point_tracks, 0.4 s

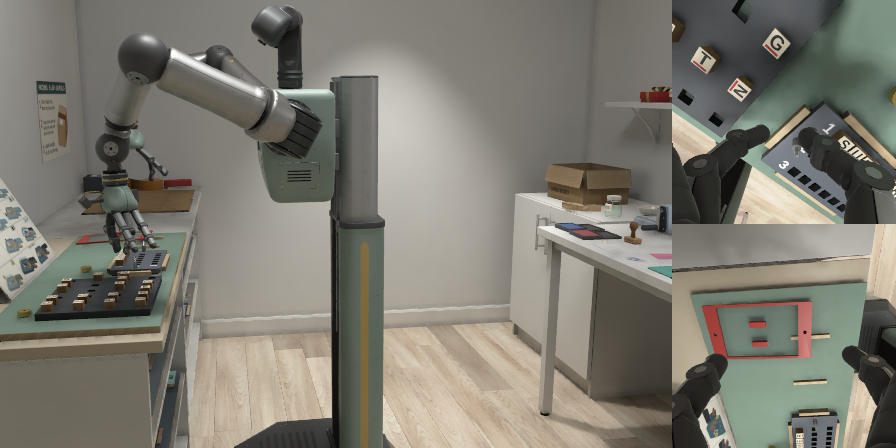R -630 -145 2121, 1 98 19, 99 -4 16, 100, tips 0 -59 145, 23 101 130, 0 58 147, -23 102 129. L -511 54 1641, 4 99 15, -73 -7 68, 24, tips 0 22 145, 23 -100 131, 0 -20 146, -23 -103 129. Base. Camera 454, 0 -98 -19
0: (127.8, 136.5, 2.098)
1: (110.1, 176.3, 2.111)
2: (150.4, 175.2, 2.131)
3: (0.000, -0.059, 0.145)
4: (0.023, 0.101, 0.130)
5: (0.000, 0.058, 0.147)
6: (-0.023, 0.102, 0.129)
10: (115.8, 195.5, 1.623)
11: (115.8, 244.7, 1.656)
12: (125.3, 246.5, 1.626)
13: (0.000, 0.022, 0.145)
14: (0.023, -0.100, 0.131)
15: (0.000, -0.020, 0.146)
16: (-0.023, -0.103, 0.129)
base: (0.000, 0.000, 0.000)

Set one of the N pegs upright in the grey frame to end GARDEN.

3: (0.000, -0.060, 0.145)
4: (0.023, 0.103, 0.129)
5: (0.000, 0.059, 0.147)
10: (117.7, 198.2, 1.600)
11: (119.7, 247.9, 1.635)
12: (124.0, 250.4, 1.597)
13: (0.000, 0.021, 0.145)
14: (0.023, -0.103, 0.128)
16: (-0.023, -0.102, 0.129)
base: (0.000, 0.000, -0.001)
